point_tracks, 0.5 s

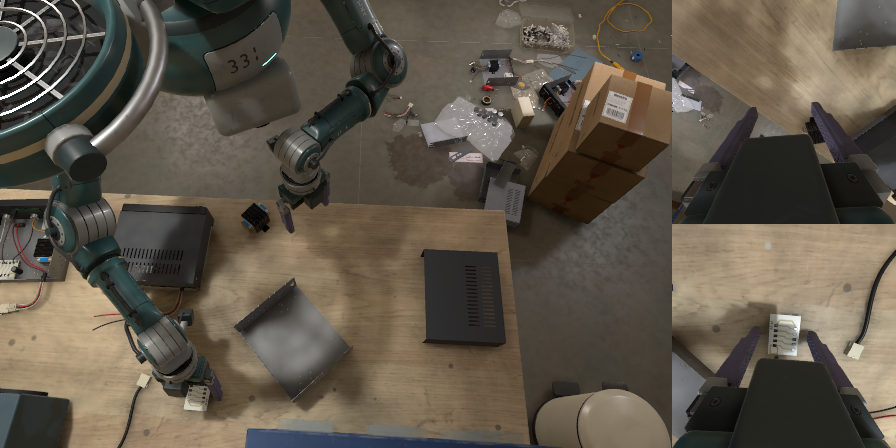R -264 321 867, -1 63 78, -100 -7 5, 70. L -58 -21 921, 1 41 91, -74 61 -27, 80. Camera 935, -1 -41 -91
0: (180.2, 367.7, 0.773)
1: (219.5, 393.9, 0.865)
2: (173.0, 389.7, 0.869)
10: (301.7, 183.6, 0.811)
11: (287.3, 227.9, 0.907)
12: (324.9, 197.9, 0.934)

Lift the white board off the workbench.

0: (181.3, 368.3, 0.778)
1: (218.8, 394.3, 0.869)
2: (175.6, 390.5, 0.873)
10: (301.8, 183.6, 0.811)
11: (287.3, 227.9, 0.907)
12: (325.0, 198.0, 0.934)
